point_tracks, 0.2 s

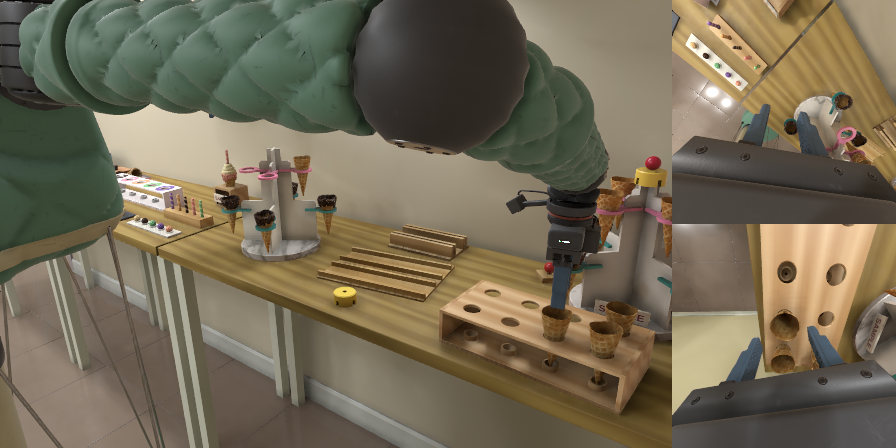R 364 108 834, 4 94 34, 47 -32 82, 64. L -354 -335 1566, 4 94 33, 99 1 -14, 39. Base. Camera 555, -4 -94 -33
0: (568.4, 219.9, 0.794)
1: (557.1, 301.1, 0.800)
2: (562.6, 279.2, 0.869)
10: (213.8, 71.4, 1.526)
11: (227.6, 112.4, 1.562)
12: (209.2, 112.7, 1.570)
base: (0.000, 0.000, 0.000)

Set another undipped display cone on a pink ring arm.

0: (567.2, 225.1, 0.797)
1: (555.9, 306.0, 0.804)
2: (561.5, 283.7, 0.873)
10: (213.8, 71.5, 1.526)
11: (227.7, 112.4, 1.562)
12: (209.2, 112.7, 1.570)
